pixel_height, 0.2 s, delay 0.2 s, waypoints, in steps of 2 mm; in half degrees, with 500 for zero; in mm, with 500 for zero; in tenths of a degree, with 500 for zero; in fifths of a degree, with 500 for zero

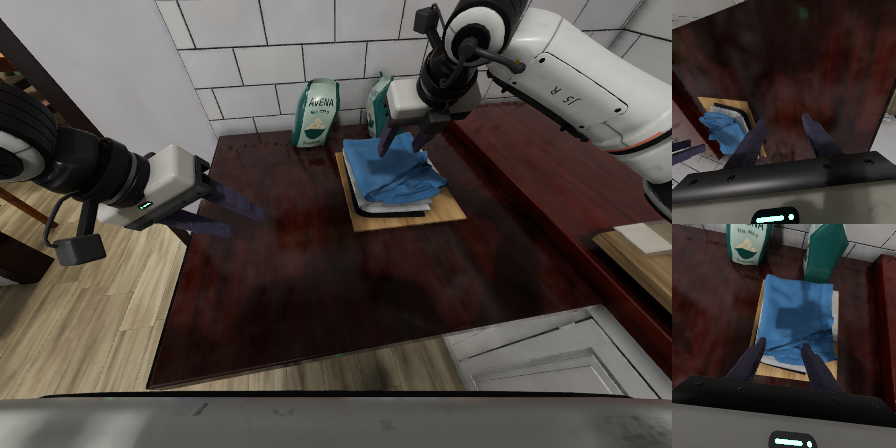R 137 275 429, -5 87 49, 99 -3 15, 66. L -171 314 253, 36 86 35, -89 43 -14, 68. Base. Head 0 52. Camera 1321, 0 78 62, 100 0 0

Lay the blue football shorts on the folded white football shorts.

R429154530492500502504 L228222506496502506500 B499500500 E500500
